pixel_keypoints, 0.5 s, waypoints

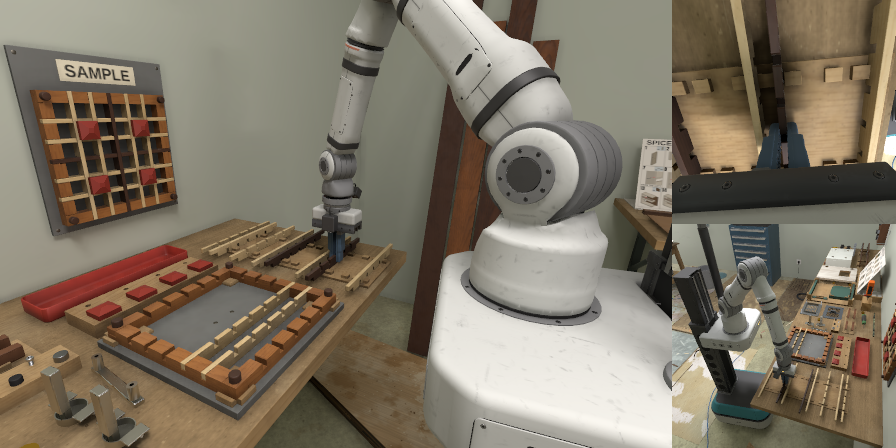R 1 78 861, -1 95 32, 89 16 -44, 7. Base. Camera 361, 1 -95 -31

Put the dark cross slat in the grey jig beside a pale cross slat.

R492448450488521450495523454 B500500500
